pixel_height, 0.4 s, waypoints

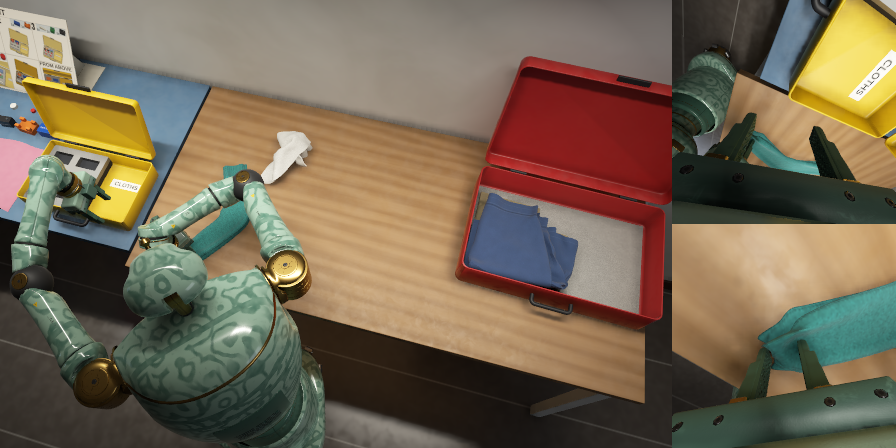R -491 1440 601, 14 98 13, 72 -19 67, 33. L -706 1286 688, 26 96 -1, 4 -1 100, 66. Base. Camera 1457, -2 90 44, 100 2 0

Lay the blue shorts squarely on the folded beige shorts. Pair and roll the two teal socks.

R188253013501500499493 L102208170500500501500 B500500500
